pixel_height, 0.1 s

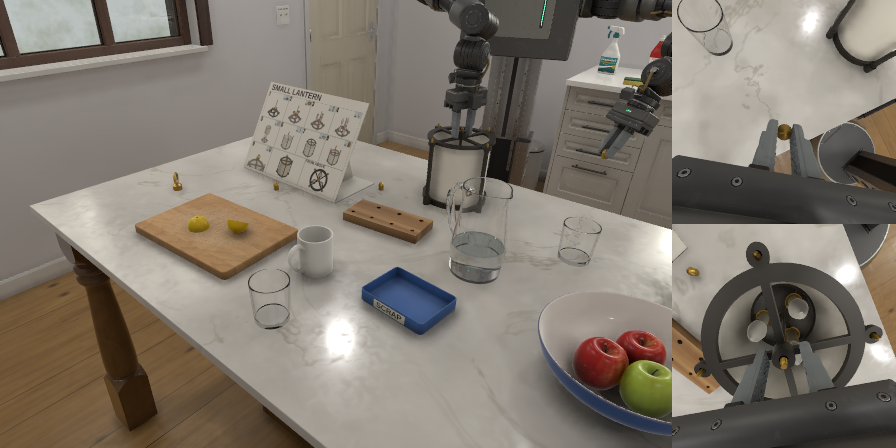R 352 422 1294, 0 100 1, 88 -1 47, 38. L 704 436 1173, -47 88 -10, -22 0 98, 16. Base. Camera 622, 0 48 87, 100 0 0

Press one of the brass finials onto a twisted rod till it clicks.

R461127210500500500500 L602150188500501500484 B500500500
